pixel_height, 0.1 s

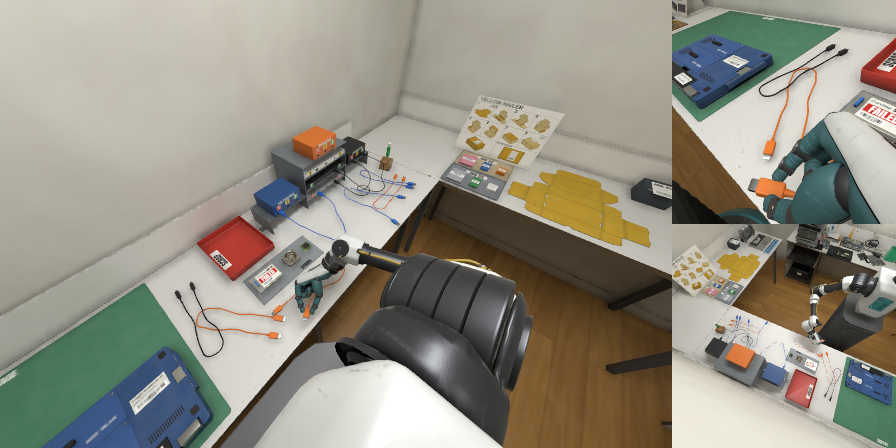R -90 652 253, -10 71 -70, -98 5 19, 7, tips 15 28 124, 17 55 126, 6 45 63, -10 42 56, -22 42 51. Base. Head -50 48. Camera 748, 0 75 67, 100 0 0

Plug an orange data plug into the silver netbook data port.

R304297142493489498493t502519494i503482492m500500500r499501500l500500500 B500500500 E501500
